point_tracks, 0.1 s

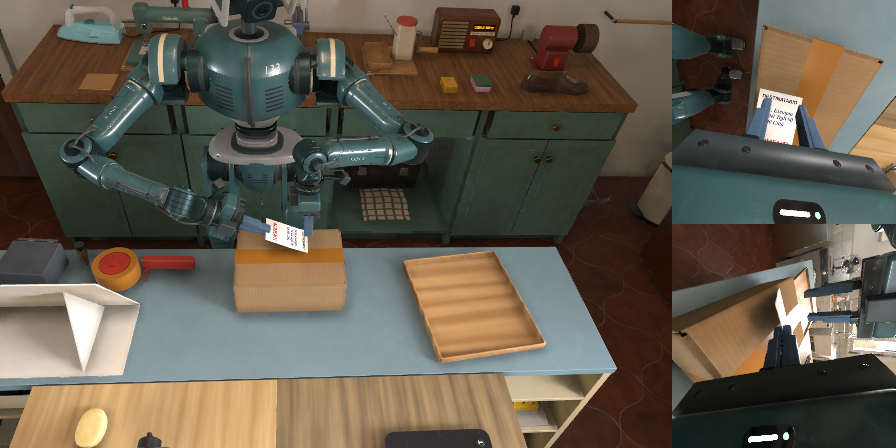R -175 13 1270, 87 30 38, 48 -65 -59, 0. L -69 3 1272, -5 72 69, 8 69 -72, 35. Base. Camera 1056, 6 -72 -69
0: (216.8, 213.2, 1.225)
1: (262.2, 231.0, 1.276)
2: (265.5, 225.7, 1.264)
10: (307.8, 186.5, 1.189)
11: (307.4, 232.1, 1.252)
12: (306.4, 216.6, 1.292)
base: (0.000, 0.000, 0.000)

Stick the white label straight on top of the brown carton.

0: (218.0, 217.1, 1.234)
1: (263.0, 234.6, 1.285)
2: (266.2, 229.5, 1.274)
10: (308.0, 186.5, 1.189)
11: (307.5, 232.0, 1.252)
12: (306.6, 216.5, 1.291)
